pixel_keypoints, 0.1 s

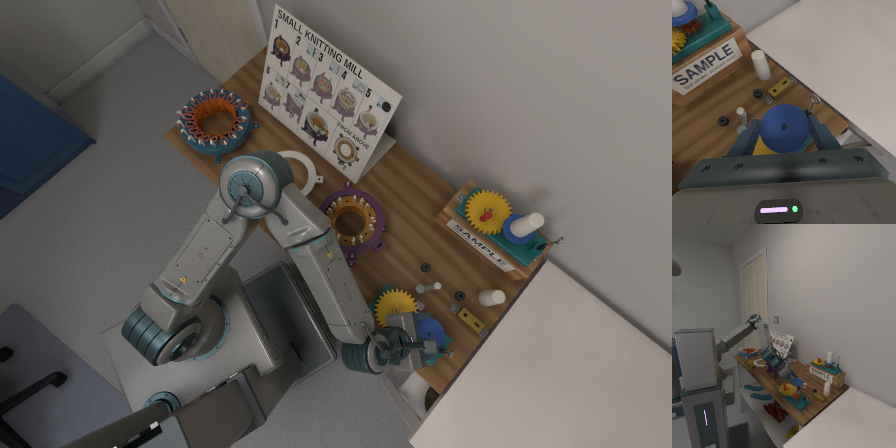R 211 250 762, 70 9 70, 14 95 -27, 69. Base. Camera 937, -2 -27 -96

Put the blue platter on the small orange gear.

R560675502587637499594687505 B500500500
